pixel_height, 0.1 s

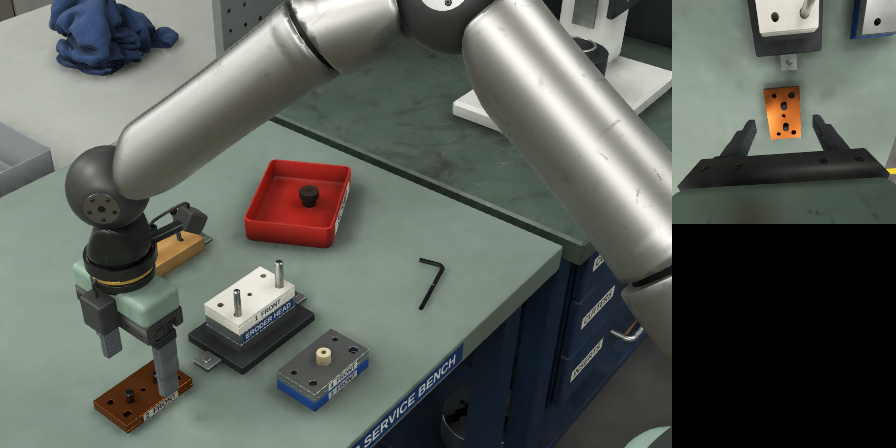R -209 690 723, 0 100 0, 77 0 -64, 81. Camera 741, 0 58 82, 100 0 0

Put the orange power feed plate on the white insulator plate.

R141377030500500500491
